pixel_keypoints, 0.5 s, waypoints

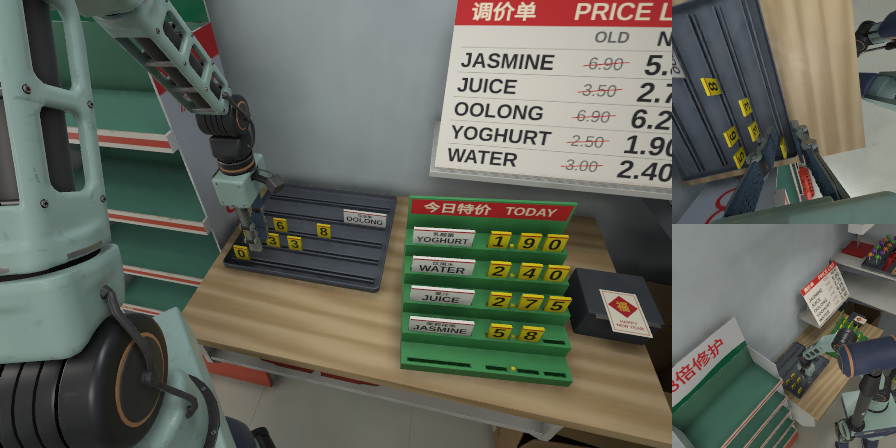R -167 27 774, 5 73 68, -23 68 -70, 26. Base. Camera 658, -5 -73 -68

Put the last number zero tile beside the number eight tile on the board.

R386457569404507561396529564
